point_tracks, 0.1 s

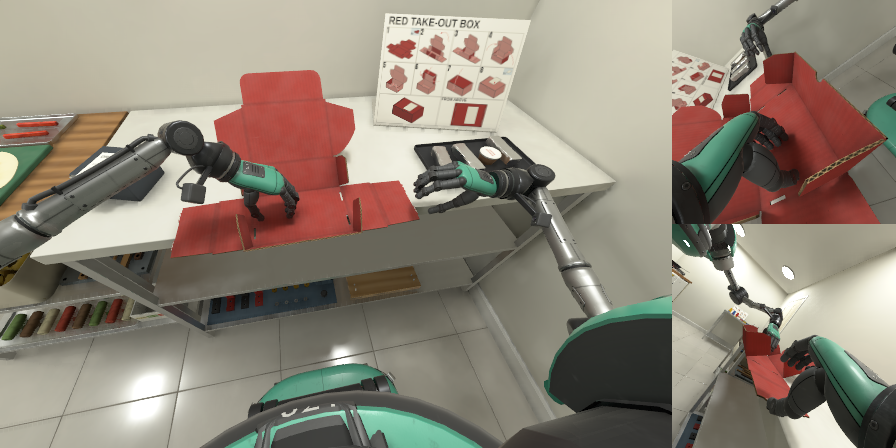R 207 -51 522, -79 38 49, -62 -46 -64, 60, tips 15 9 124, 21 84 126, 4 84 125, -12 85 122, -27 84 111. L -138 -22 520, -1 60 80, -97 18 -15, 47, tips 14 -16 125, 21 -78 126, 4 -77 125, -12 -78 122, -27 -80 109. Base. Head -11 46. Camera 428, 2 -61 -80
0: (485.4, 175.0, 0.463)
1: (432.9, 209.2, 0.548)
2: (419.9, 190.7, 0.496)
3: (0.015, 0.009, 0.124)
4: (0.021, 0.084, 0.126)
5: (0.004, 0.084, 0.125)
6: (-0.012, 0.085, 0.122)
7: (-0.027, 0.084, 0.111)
10: (260.6, 171.6, 0.425)
11: (258.5, 215.8, 0.515)
12: (288.5, 210.6, 0.525)
13: (0.014, -0.016, 0.125)
14: (0.021, -0.078, 0.126)
15: (0.004, -0.077, 0.125)
16: (-0.012, -0.078, 0.122)
17: (-0.027, -0.080, 0.109)
base: (0.000, 0.000, 0.000)
head: (-0.185, 0.797)

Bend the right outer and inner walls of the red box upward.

0: (485.2, 175.1, 0.464)
1: (432.9, 209.6, 0.548)
2: (419.8, 191.1, 0.497)
4: (0.021, 0.085, 0.126)
5: (0.004, 0.084, 0.126)
7: (-0.028, 0.087, 0.110)
10: (260.3, 173.2, 0.436)
11: (258.4, 216.2, 0.526)
12: (287.5, 211.2, 0.536)
13: (0.015, -0.016, 0.125)
14: (0.021, -0.077, 0.126)
15: (0.004, -0.077, 0.126)
head: (-0.188, 0.797)
